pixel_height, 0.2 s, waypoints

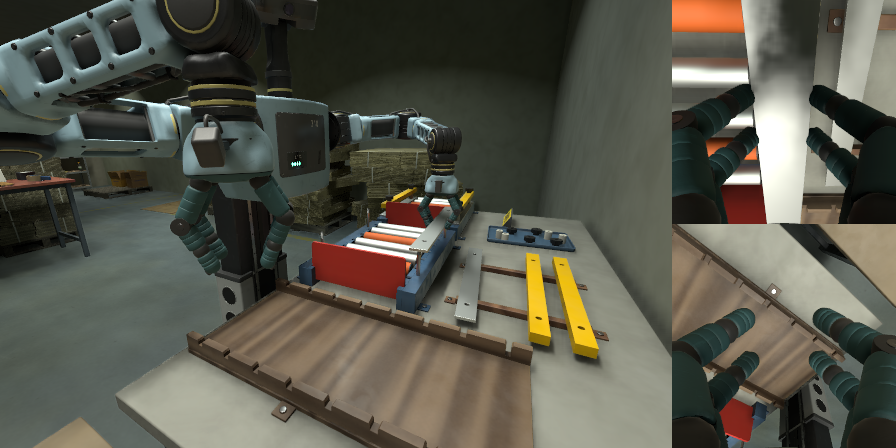R -104 118 305, 0 100 0, -99 0 -16, 39, tips 19 -28 131, 19 28 131, -19 28 131, -19 -28 131. L 285 242 815, 1 100 0, 86 -1 -50, 34, tips 19 24 130, 19 -27 131, -19 -26 131, -19 24 131. Base. Camera 379, -1 28 96, 100 3 0

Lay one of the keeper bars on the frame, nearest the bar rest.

R241251261499500500499t500500500i500500500m500500500r500499500 L435222132501500501486t500478492i500535484m500535484r500467485
